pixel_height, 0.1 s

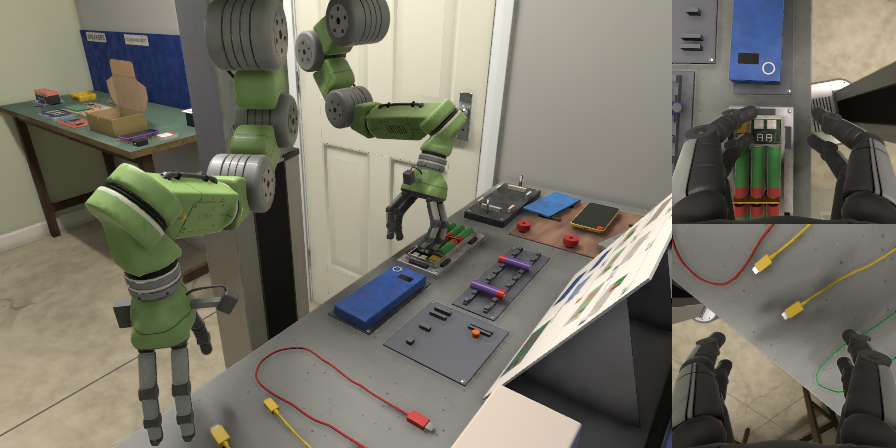R -211 454 474, 4 100 0, 10 -1 -100, 126, tips 18 -74 147, 18 74 147, -18 74 147, -18 -74 147. L 144 481 913, -28 90 -33, -75 1 66, 60, tips 18 38 147, 18 -37 147, -18 -46 149, -18 37 147. Base. Camera 537, -1 44 90, 100 3 0

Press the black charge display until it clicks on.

R183384083 L410235065500508500525t500512500i500487500m500479496r500513500 B500500500
